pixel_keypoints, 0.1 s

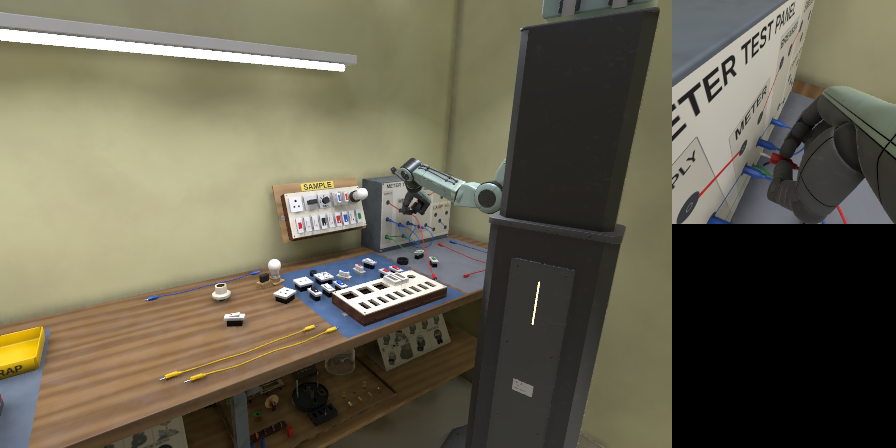R 316 -39 1592, -28 81 52, 84 -6 54, 0, tips 23 42 128, 25 66 131, 8 53 78, -13 51 69. Base. Camera 551, 0 -96 -26

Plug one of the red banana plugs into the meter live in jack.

R581449504568484501573484505t501504498i501497498m500500500r500500500 B500500500
